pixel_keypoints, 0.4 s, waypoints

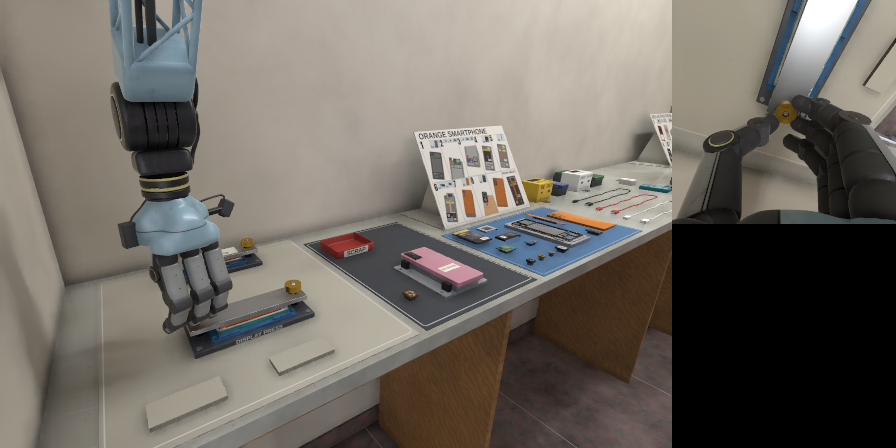R -226 128 538, 1 95 32, 78 20 -59, 14, tips 0 -19 176, 30 18 177, 0 19 177, -30 10 175. Base. Camera 358, -1 -94 -33

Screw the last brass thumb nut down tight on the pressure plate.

R337514503345615515355634492t500491499i500508499m500506500r500510501 B500500500
